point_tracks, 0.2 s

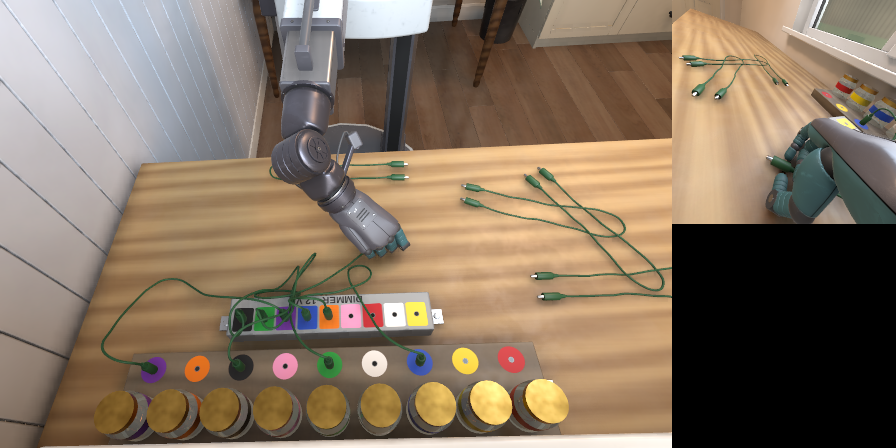R 89 24 685, 26 35 90, 71 56 -42, 7, tips 17 29 104, 18 66 105, 6 36 87, -9 31 79, -18 32 70. Base. Camera 582, -5 -56 -83
0: (372.6, 211.1, 0.577)
1: (377.9, 231.7, 0.690)
2: (389.1, 240.1, 0.679)
3: (0.017, 0.029, 0.104)
4: (0.018, 0.066, 0.105)
5: (0.006, 0.036, 0.087)
6: (-0.009, 0.031, 0.079)
7: (-0.018, 0.032, 0.070)
base: (0.000, 0.000, 0.000)

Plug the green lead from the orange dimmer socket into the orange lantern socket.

0: (372.7, 211.3, 0.578)
1: (379.1, 232.8, 0.690)
2: (387.8, 239.4, 0.681)
3: (0.017, 0.034, 0.104)
4: (0.018, 0.061, 0.105)
5: (0.006, 0.036, 0.086)
6: (-0.009, 0.031, 0.078)
7: (-0.018, 0.032, 0.071)
